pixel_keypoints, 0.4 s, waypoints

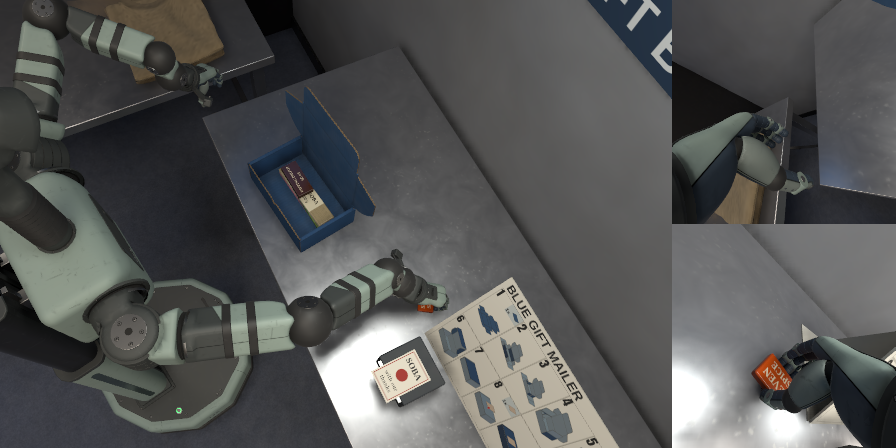R 229 189 1325, -4 40 92, 100 4 3, 35, tips 14 14 104, 17 62 105, 3 61 105, -11 60 102. L -330 -345 1389, -5 38 92, -42 83 -37, 59, tips 13 -3 105, 18 -75 105, 3 -75 105, -10 -76 102. Base. Camera 2097, 4 -39 -92

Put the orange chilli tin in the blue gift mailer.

R600587488581608489596609489t500519495i500487497m500493498r500497499 L367259500366322499383285501t500501500i500500500m500499500r500500500 B500500500
